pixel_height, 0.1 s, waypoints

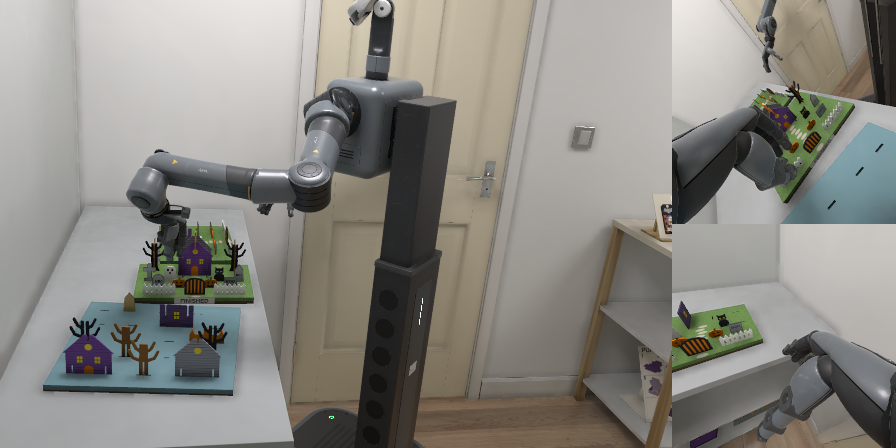R -139 687 2140, -19 85 -50, -86 10 50, 96, tips 17 -13 122, 29 106 123, 6 107 125, -18 107 121. L -338 615 1512, 0 100 5, -17 5 -98, 21, tips 16 -28 124, 25 -66 125, 6 -65 125, -13 -40 67. Base. Camera 764, 3 32 95, 100 -9 0

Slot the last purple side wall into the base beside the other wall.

R275210078501500500500t500500500 L174273132499479499500t500499500i500500500m500500500r500500500 B500500500
